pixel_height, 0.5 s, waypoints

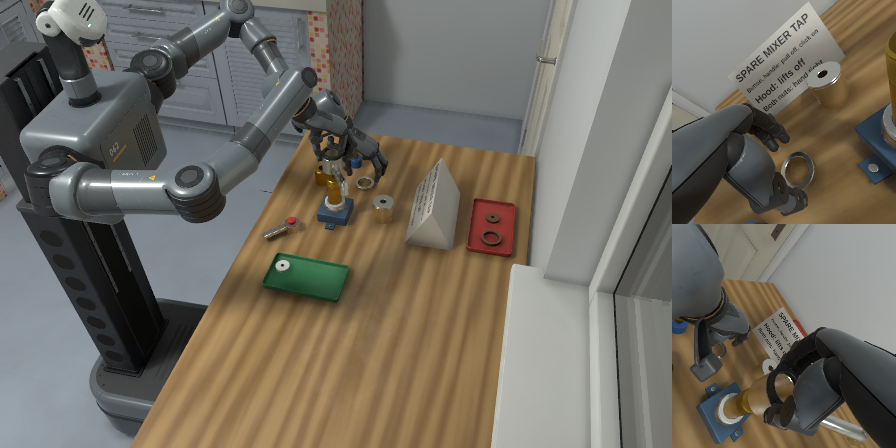R -41 874 1147, 2 100 -10, 99 -1 13, 42, tips 17 15 124, 26 74 125, 6 74 125, -14 43 57. L 37 1032 1263, 1 100 -1, -96 2 29, 63, tips 17 -7 124, 27 -86 125, 6 -86 125, -13 -40 67. Base. Camera 1077, -3 70 72, 100 4 0

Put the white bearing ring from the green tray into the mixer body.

R332159182500500500485t507552478i498472492m500472487r500500500 L363173041500499499501t500500500i500500500m500500500r500500499 B500500500
